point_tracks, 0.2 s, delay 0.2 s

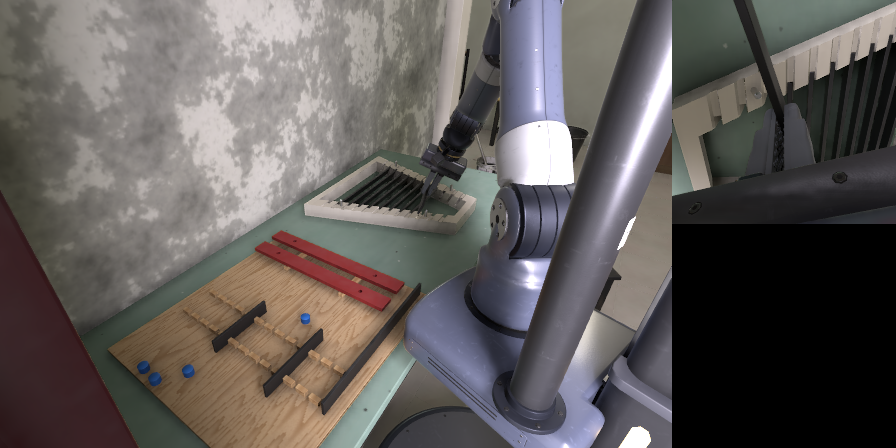R 252 -95 1072, -28 70 66, -90 -43 6, 5. Base. Camera 615, -3 -85 -53
0: (446.7, 153.4, 0.993)
1: (430.3, 190.6, 1.071)
2: (422.1, 186.9, 1.073)
base: (0.000, 0.000, 0.000)

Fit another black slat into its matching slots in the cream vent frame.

0: (465.8, 151.4, 1.040)
1: (446.5, 185.3, 1.123)
2: (440.8, 181.4, 1.127)
